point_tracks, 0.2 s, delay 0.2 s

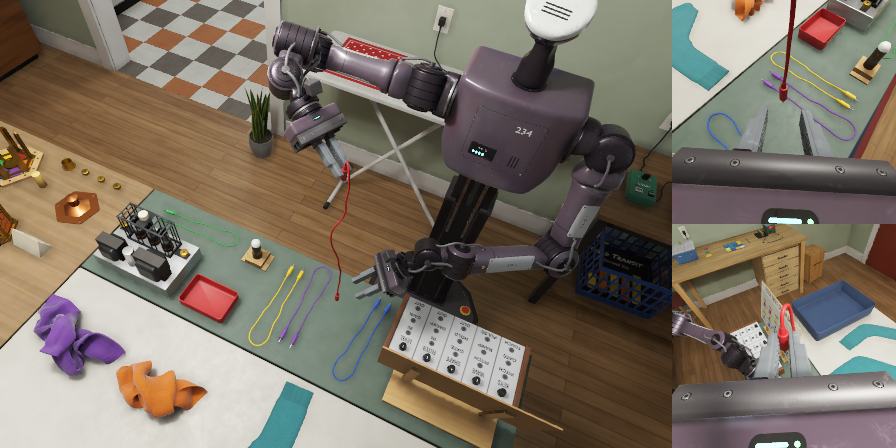R 11 -106 894, 53 85 1, -77 48 -42, 11. L 61 169 1220, -80 45 39, -17 -80 58, 36. Base. Camera 1277, 7 -59 -80
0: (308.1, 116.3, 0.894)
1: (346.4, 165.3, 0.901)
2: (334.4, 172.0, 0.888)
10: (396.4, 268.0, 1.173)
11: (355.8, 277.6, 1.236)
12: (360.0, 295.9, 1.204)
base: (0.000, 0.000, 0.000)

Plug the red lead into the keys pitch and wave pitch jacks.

0: (307.4, 116.5, 0.894)
1: (343.8, 166.6, 0.899)
2: (335.9, 171.1, 0.890)
10: (386.5, 271.7, 1.175)
11: (349.2, 282.2, 1.247)
12: (352.9, 300.5, 1.215)
